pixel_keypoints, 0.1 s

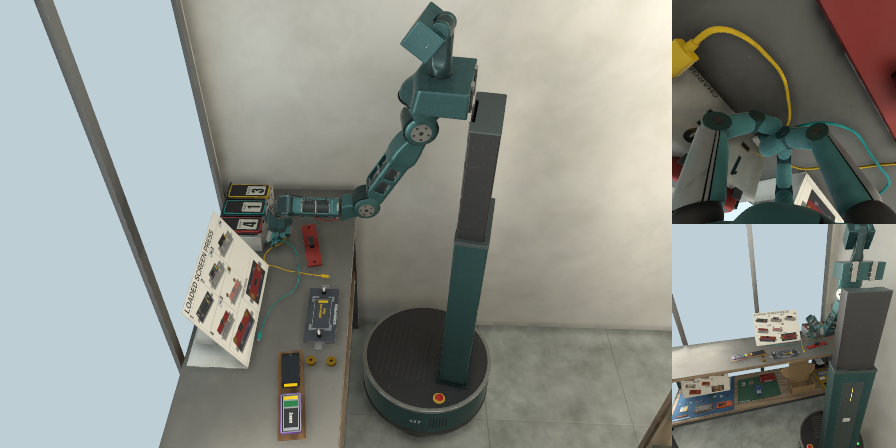R -208 61 2314, -5 71 70, 44 64 -62, 16, tips 0 -11 135, -17 -10 120, -15 9 135. Base. Camera 1646, -5 -72 -69

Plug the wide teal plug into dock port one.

R439488500438521498441526502t500515488i500500500m521488482 B500500500
